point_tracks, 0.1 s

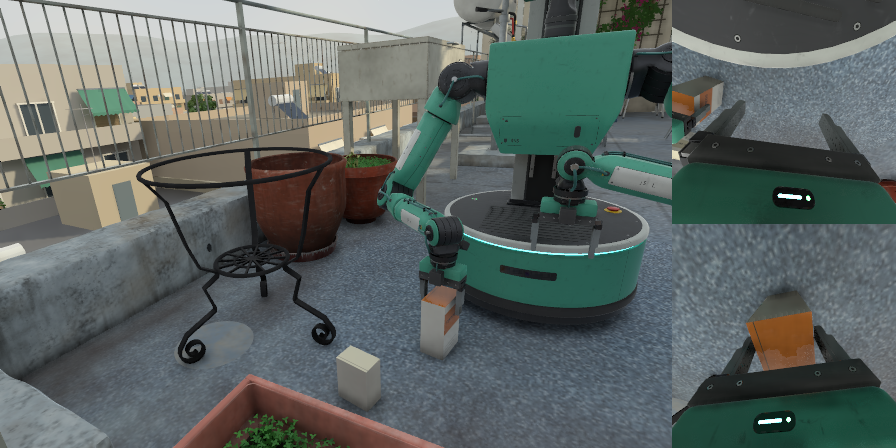R 278 213 1036, 5 94 35, 78 18 -60, 86. L 544 60 942, 6 94 34, 88 12 -47, 110. Camera 693, -5 -94 -34
0: (441.8, 262.3, 0.995)
1: (421.6, 297.3, 1.068)
2: (459.2, 309.5, 1.004)
10: (567.9, 199.9, 0.901)
11: (592.7, 251.8, 0.911)
12: (530.8, 243.9, 0.972)

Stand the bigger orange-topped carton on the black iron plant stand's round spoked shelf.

0: (442.2, 262.3, 0.995)
1: (422.1, 297.4, 1.067)
2: (458.6, 309.4, 1.005)
10: (567.9, 200.0, 0.902)
11: (592.6, 251.9, 0.911)
12: (530.7, 244.0, 0.972)
